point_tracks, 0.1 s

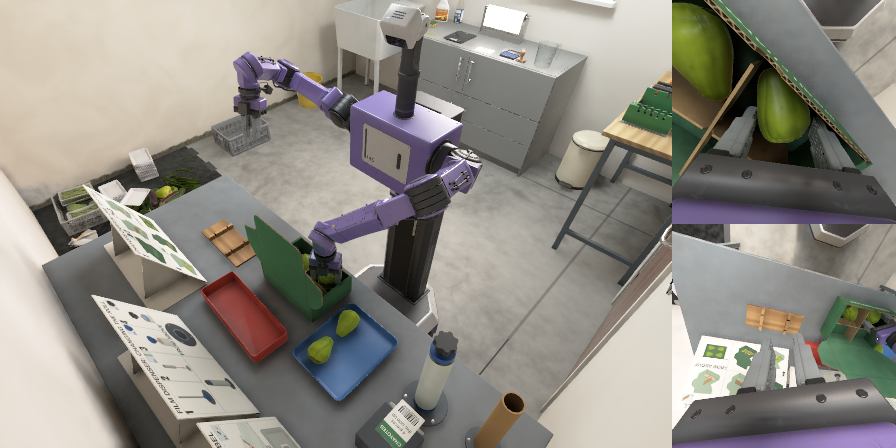R -279 -295 1308, -7 84 53, 93 25 -28, 25. L -30 184 1289, 2 72 70, 98 14 -17, 67. Base. Camera 1066, -1 -72 -70
0: (248.9, 96.9, 1.244)
1: (244.8, 132.4, 1.314)
2: (256.7, 135.0, 1.302)
10: (324.3, 255.3, 1.205)
11: (338.7, 281.8, 1.281)
12: (312.7, 277.5, 1.296)
base: (0.000, 0.000, 0.000)

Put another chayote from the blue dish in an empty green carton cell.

0: (249.0, 96.9, 1.244)
1: (244.8, 132.4, 1.314)
2: (256.7, 135.0, 1.302)
10: (324.0, 247.9, 1.181)
11: (338.6, 275.4, 1.257)
12: (312.1, 271.0, 1.272)
